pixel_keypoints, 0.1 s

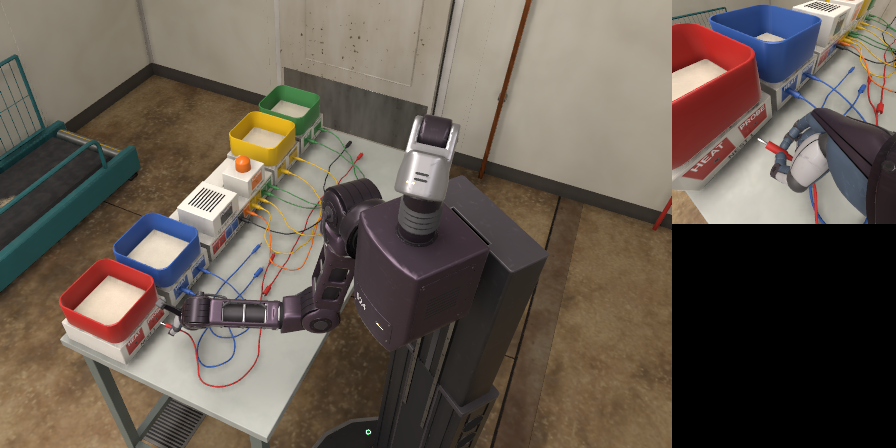R -398 258 1422, -59 67 45, 13 -47 87, 0, tips 15 30 91, 16 47 92, 5 37 53, -8 36 47, -18 35 43. Base. Camera 1262, 4 -71 -70

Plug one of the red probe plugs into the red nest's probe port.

R360612511339658517344648520t502510495i502489493m500500501r500500500l499500500
